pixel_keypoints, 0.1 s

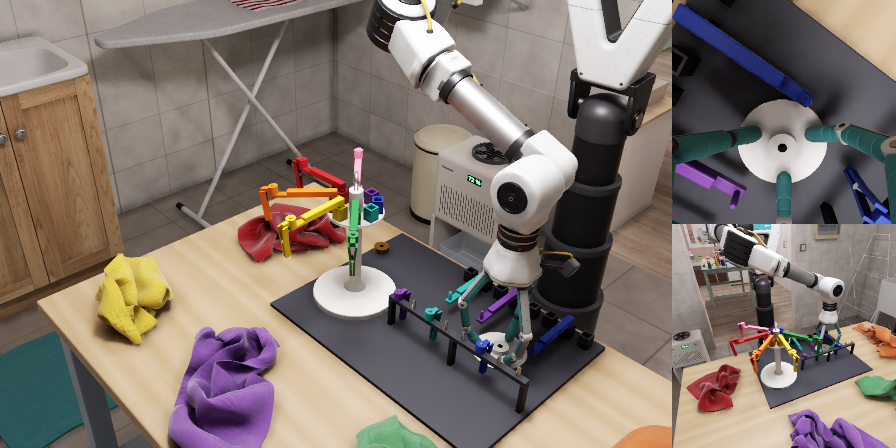R 263 196 1143, -1 84 54, -69 39 -61, 47, tips 0 -31 199, 25 15 199, -26 15 199. Base. Camera 803, 0 -84 -54

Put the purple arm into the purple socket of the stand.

R671591500672665499650694501t500503499i496498500m504497500 B500500500
